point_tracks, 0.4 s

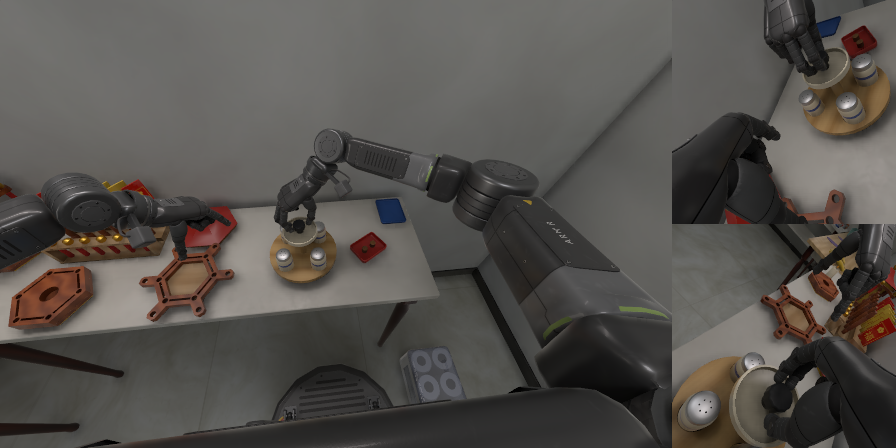R -96 -1 624, 0 63 77, -94 26 -22, 33, tips 15 23 125, 24 71 125, 7 71 125, -10 40 66, -22 39 59. L -299 32 552, 0 63 78, -59 62 -51, 72, tips 15 12 123, 16 -106 124, 7 -44 74, -10 -40 66, -22 -39 60. Base. Head -6 50. Camera 652, 0 -63 -78
0: (292.0, 188.2, 0.531)
1: (308.1, 220.0, 0.630)
2: (288.1, 225.3, 0.618)
3: (0.015, 0.023, 0.125)
4: (0.024, 0.071, 0.125)
5: (0.007, 0.071, 0.125)
6: (-0.010, 0.040, 0.066)
7: (-0.022, 0.039, 0.059)
10: (178.8, 200.5, 0.459)
11: (186.9, 250.7, 0.529)
12: (221.7, 224.5, 0.576)
13: (0.015, 0.012, 0.123)
14: (0.016, -0.106, 0.124)
15: (0.007, -0.044, 0.074)
16: (-0.010, -0.040, 0.066)
17: (-0.022, -0.039, 0.060)
base: (0.000, 0.000, 0.000)
head: (-0.100, 0.876)

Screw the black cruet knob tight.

0: (291.2, 188.3, 0.530)
1: (302.1, 219.2, 0.631)
2: (292.8, 226.1, 0.616)
3: (0.015, 0.028, 0.125)
4: (0.024, 0.067, 0.125)
5: (0.007, 0.066, 0.125)
7: (-0.021, 0.039, 0.059)
10: (178.2, 200.4, 0.459)
11: (186.5, 250.6, 0.529)
12: (221.3, 224.4, 0.575)
13: (0.016, 0.012, 0.124)
15: (0.007, -0.044, 0.075)
17: (-0.021, -0.039, 0.060)
head: (-0.099, 0.874)
